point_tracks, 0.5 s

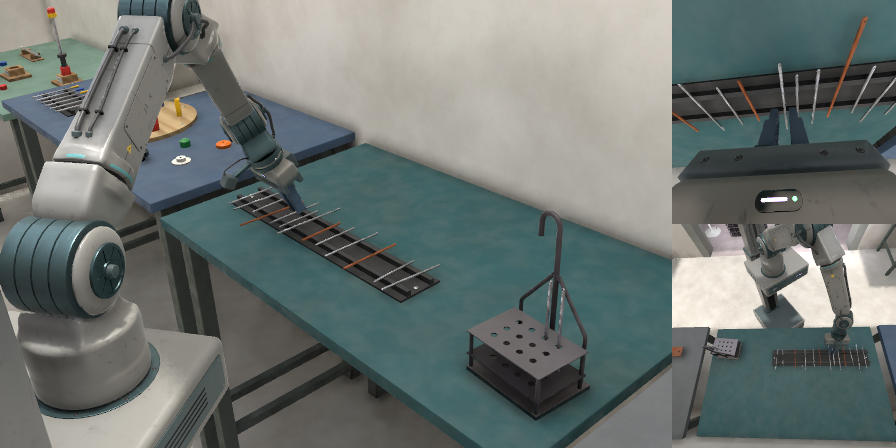R -81 -39 1507, 40 67 63, -60 -33 73, 13. Base. Camera 1522, -7 -88 -46
0: (267.9, 161.1, 1.432)
1: (299.6, 206.3, 1.495)
2: (290.4, 201.2, 1.520)
base: (0.000, 0.000, 0.000)

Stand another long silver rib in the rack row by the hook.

0: (273.5, 168.3, 1.446)
1: (304.6, 212.7, 1.509)
2: (295.4, 207.5, 1.534)
